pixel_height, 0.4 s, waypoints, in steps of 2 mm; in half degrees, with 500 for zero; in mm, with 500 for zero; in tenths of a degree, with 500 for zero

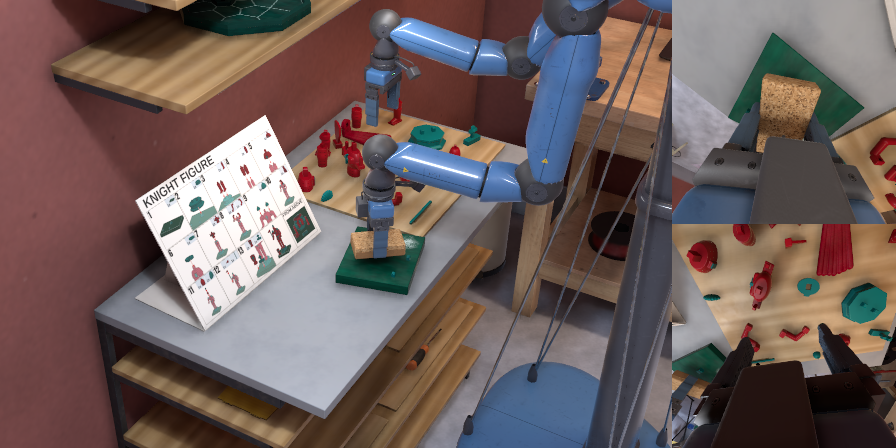R 119 1125 2107, 0 100 0, 51 0 86, 94. L 94 1233 1713, -1 100 -1, -15 0 99, 61. Base. Camera 2170, 0 57 82, 100 -1 0

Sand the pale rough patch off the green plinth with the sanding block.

R382111522 L395229468501533499490 B500500500
